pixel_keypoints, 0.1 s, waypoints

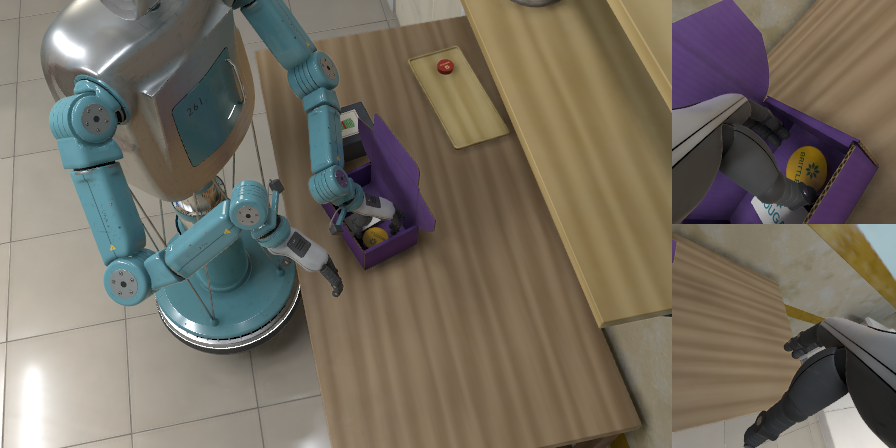R -48 99 1445, 3 53 85, 87 40 -28, 96, tips 15 -12 123, 21 106 124, 4 106 125. L 99 16 1736, 4 53 85, -99 16 -5, 64, tips 16 -3 124, 21 -82 126, 4 -82 125. Base. Camera 1543, -3 -53 -85

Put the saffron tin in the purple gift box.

R471528500 L541451487521498488560489488t499500500i500493500m500493500 B500500500
